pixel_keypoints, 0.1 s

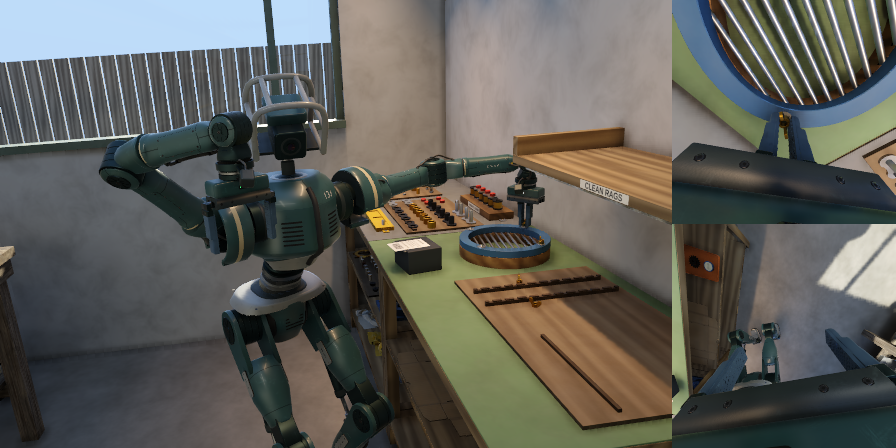R -176 29 1031, 7 96 28, -80 22 -56, 110. L 633 -6 1811, 7 96 28, -68 -16 71, 14. Base. Camera 623, -7 -96 -28

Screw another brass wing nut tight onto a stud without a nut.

R400430500 L687444499684496497689497502 B500500500
